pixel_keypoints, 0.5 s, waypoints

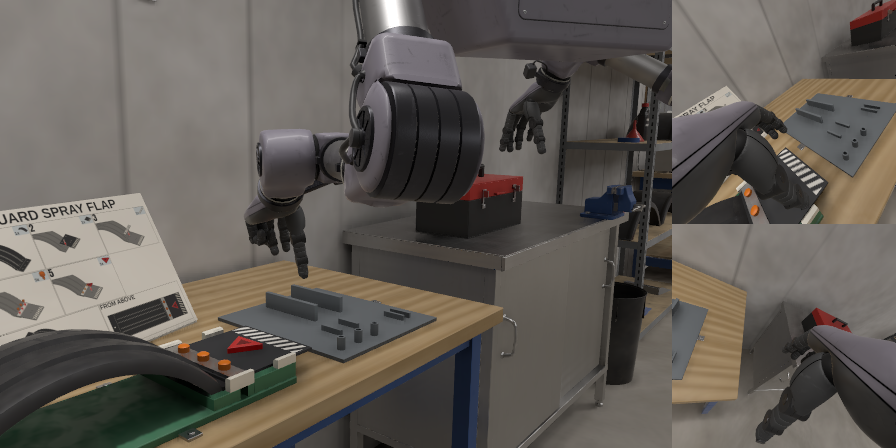R 395 -162 1270, 0 99 17, -33 -16 93, 96, tips 15 -12 123, 26 105 124, 5 106 125, -16 106 122, -40 102 103. L -72 53 960, 13 90 41, 42 32 -85, 87, tips 15 4 124, 25 -97 125, 5 -98 125, -11 -40 66, -27 -38 59. Base. Camera 409, 0 -99 -17

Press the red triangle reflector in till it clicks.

done
